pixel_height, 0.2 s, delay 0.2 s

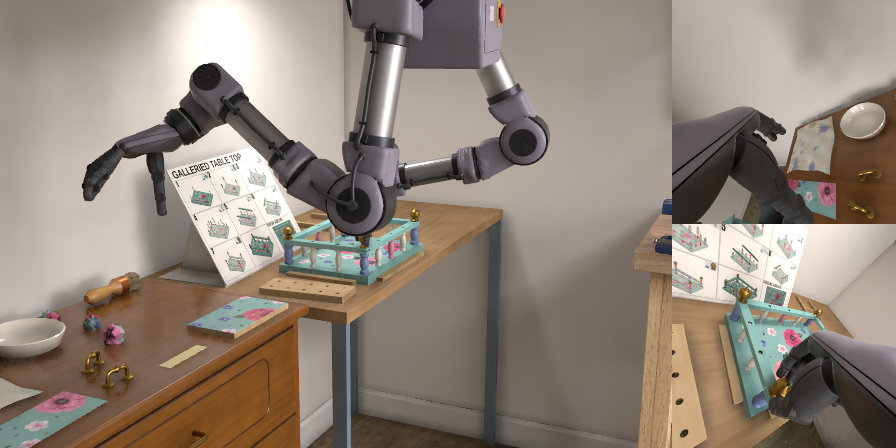R 58 494 1962, 1 100 0, -24 0 97, 28, tips 15 25 125, 22 68 126, 5 68 125, -11 41 64, -27 38 58. L -346 288 1404, -21 93 -29, 96 26 13, 96, tips 15 12 123, 26 -105 124, 5 -106 125, -16 -106 122, -40 -102 103. Base. Camera 604, 0 23 97, 100 1 0

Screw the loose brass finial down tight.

R363236110499403501501t500500500i500500500m500500500r500499502l500500501 L125200316 B500500500
